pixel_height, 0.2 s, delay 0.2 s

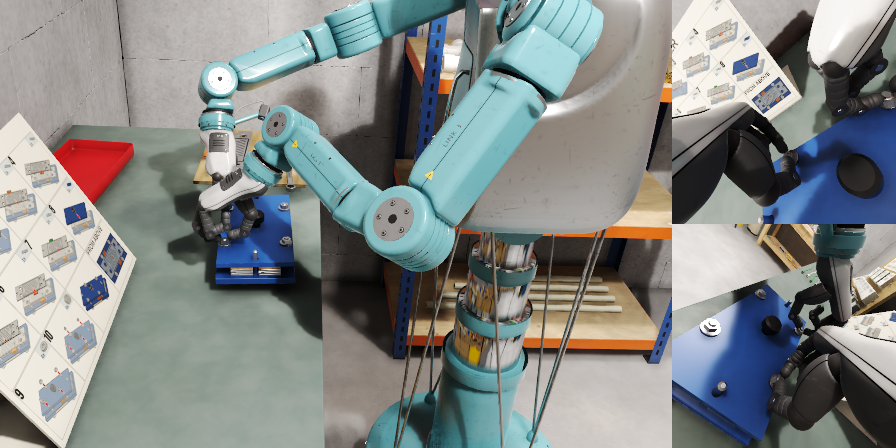R -172 575 1077, 0 100 0, 8 0 -100, 2, tips 18 34 107, 18 57 109, 6 45 63. L -157 575 952, -1 100 0, 96 1 27, 1, tips 18 -35 107, 19 -58 109, 6 -44 63. Base. Camera 635, 2 49 87, 100 -5 0

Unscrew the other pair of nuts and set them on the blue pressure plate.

R227207059500488500498t502521487i505479485m500500500 L224243059500492500499t502479486i505521484m500500500 B500500500
